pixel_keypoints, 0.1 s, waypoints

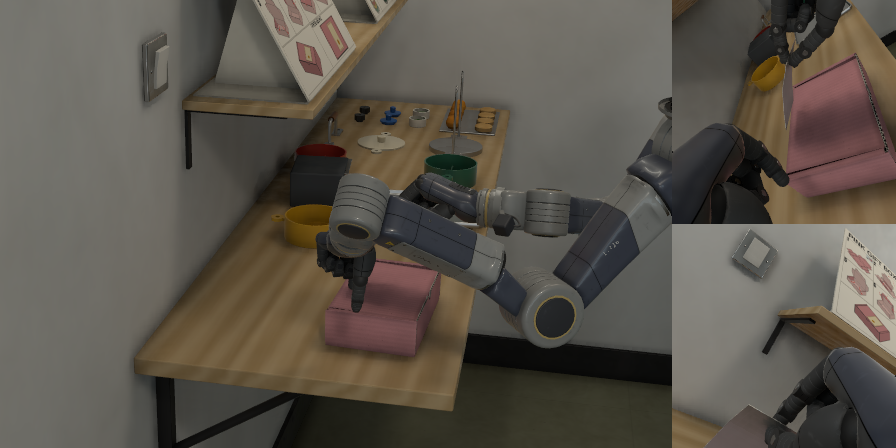R 90 1 1744, -76 52 38, -56 -83 0, 0, tips 17 40 123, 17 51 125, 7 45 63, -10 43 56, -22 42 51. L 27 97 1607, -3 86 52, 9 52 -85, 24, tips 15 -20 124, 15 -73 125, 7 -43 74, -10 -40 66, -22 -39 60. Base. Camera 799, 2 -93 -36

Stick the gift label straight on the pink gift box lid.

R614456504557524504550508504t504511496i501491496m500499501r500500500l501499501 L514475525518598515516576518t500500500i500500500m500500500r500500500l500500500 B500500500
